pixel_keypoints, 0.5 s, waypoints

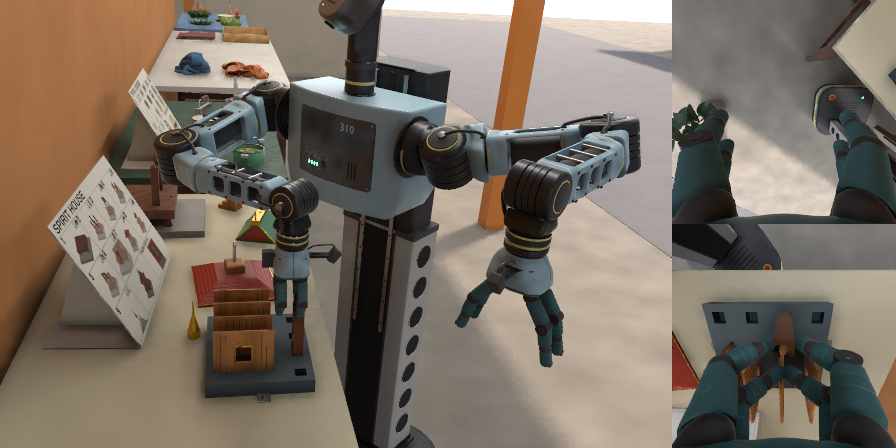R -89 160 1192, -7 91 40, 17 41 -90, 13, tips 18 -14 130, 19 15 130, -19 5 127, -19 -5 127. L 248 156 910, -6 91 40, -75 -31 58, 112, tips 19 66 131, 19 -66 131, -19 -66 131, -19 66 131. Base. Camera 1500, 6 -91 -40

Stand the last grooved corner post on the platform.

R456504481452588477453595487t501531482i500457467m500468474r500533474 L685550500630634500713689500 B500500500
